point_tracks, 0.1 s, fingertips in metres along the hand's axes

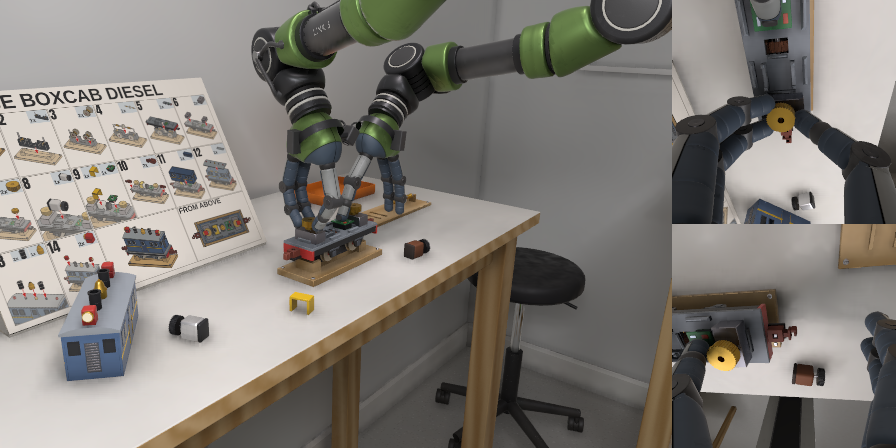R 57 -26 985, -11 97 22, 62 -10 78, 126, tips 0 -75 145, 12 74 146, -12 74 146. L -36 -7 862, -5 94 35, 65 30 -70, 15, tips 0 16 145, 12 -16 146, -12 -15 146. Base. Camera 351, 2 -95 -31
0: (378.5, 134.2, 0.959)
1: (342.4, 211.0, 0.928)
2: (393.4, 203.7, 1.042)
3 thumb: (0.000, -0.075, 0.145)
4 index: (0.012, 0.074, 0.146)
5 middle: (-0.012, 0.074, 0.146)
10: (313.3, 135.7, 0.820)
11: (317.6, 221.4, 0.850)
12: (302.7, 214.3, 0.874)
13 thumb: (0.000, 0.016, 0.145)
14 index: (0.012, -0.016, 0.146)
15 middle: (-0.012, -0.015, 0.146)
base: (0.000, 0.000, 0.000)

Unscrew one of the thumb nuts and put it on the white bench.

0: (378.4, 138.8, 0.959)
1: (345.8, 216.9, 0.936)
2: (393.9, 206.6, 1.041)
3 thumb: (0.000, -0.061, 0.150)
4 index: (0.012, 0.074, 0.147)
5 middle: (-0.012, 0.074, 0.147)
10: (315.3, 135.0, 0.825)
11: (318.0, 218.2, 0.862)
12: (304.5, 216.4, 0.866)
13 thumb: (0.000, 0.007, 0.142)
14 index: (0.012, -0.010, 0.144)
15 middle: (-0.012, -0.009, 0.144)
